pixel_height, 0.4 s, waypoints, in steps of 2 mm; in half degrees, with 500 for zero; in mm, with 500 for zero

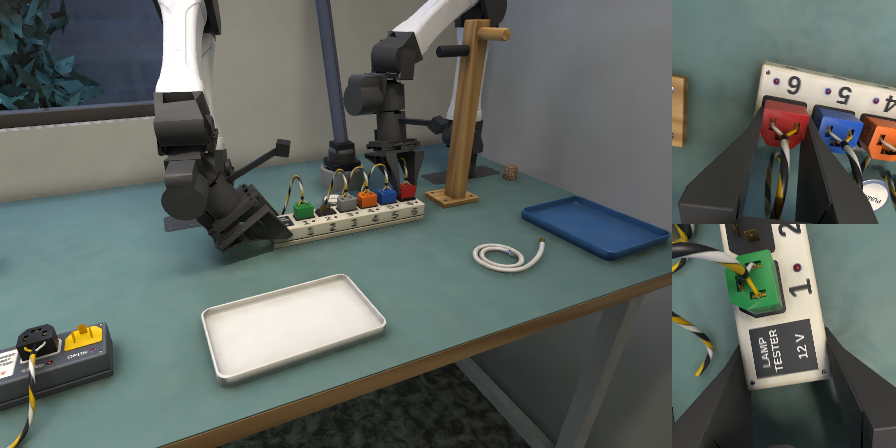R -98 326 650, 52 83 20, 37 -1 -93, 60. L 134 296 752, 8 97 -22, -92 -1 -38, 31. Camera 1156, 0 45 89, 100 1 0

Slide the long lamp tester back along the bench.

R281224415500500500490 L405187429497500504490
